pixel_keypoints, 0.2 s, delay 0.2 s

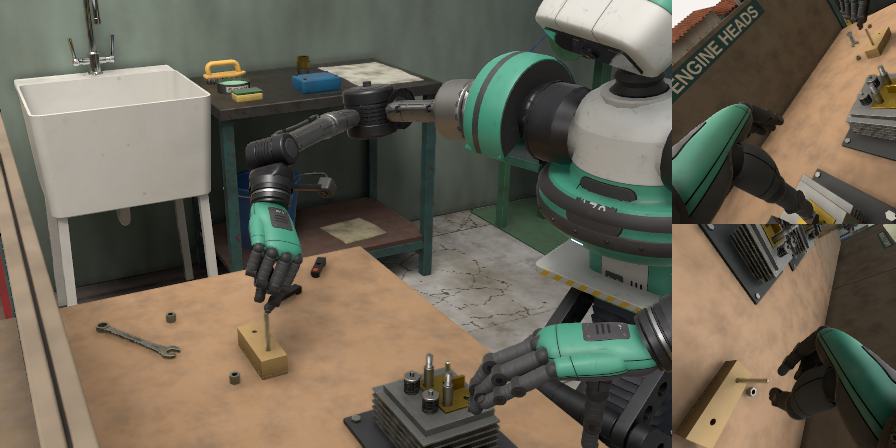R -103 110 1162, -34 92 18, 45 33 -83, 8, tips 15 30 124, 16 63 126, 6 43 74, -10 40 66, -21 39 59. L 196 189 783, -33 85 40, 92 39 -8, 96, tips 15 12 123, 21 -106 124, 4 -106 125, -13 -107 122, -28 -104 102. Base. Camera 1441, -2 -92 -38

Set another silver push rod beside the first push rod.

R458515506429622505435632508t500501500i500499500m500500500r500500500l500500500 B500500500
